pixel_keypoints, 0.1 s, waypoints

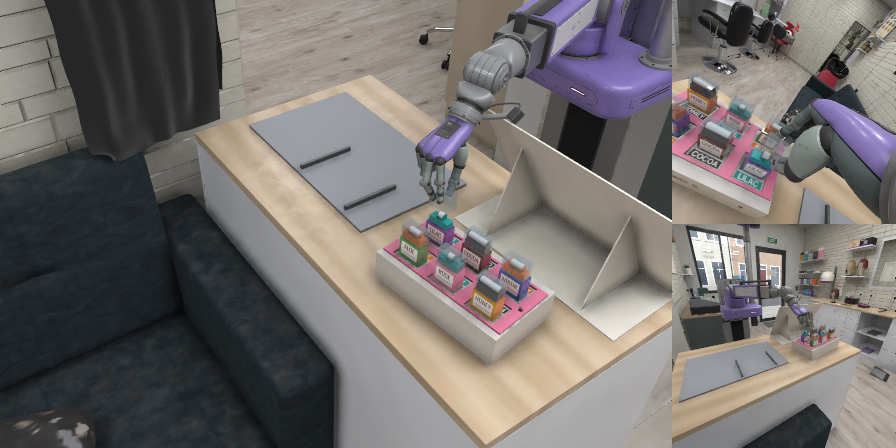R 198 -59 1304, -1 88 47, -76 31 -58, 20, tips 16 29 122, 24 64 123, 6 64 123, -8 29 66, -17 31 59. Base. Camera 1869, 1 -76 -65

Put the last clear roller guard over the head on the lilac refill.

R609365503609453500599458506t500509497i499495499m500496498r500500498l501500501 B500500500
